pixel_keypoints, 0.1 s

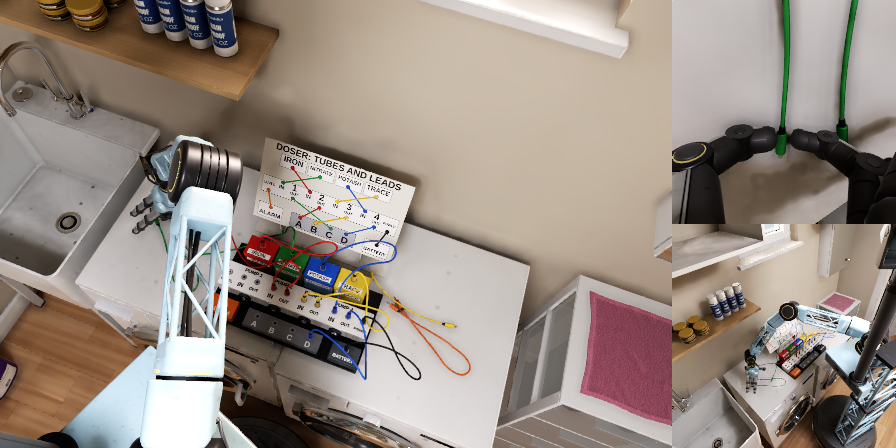R -484 -24 1576, -14 48 87, -95 18 -25, 12, tips 0 -19 158, 30 124 157, 0 16 160, -30 124 158. Base. Camera 1401, 5 -48 -88

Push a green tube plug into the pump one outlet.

R337457500347486499339488501t500504500i500500500m500495500r500501499 B500500500
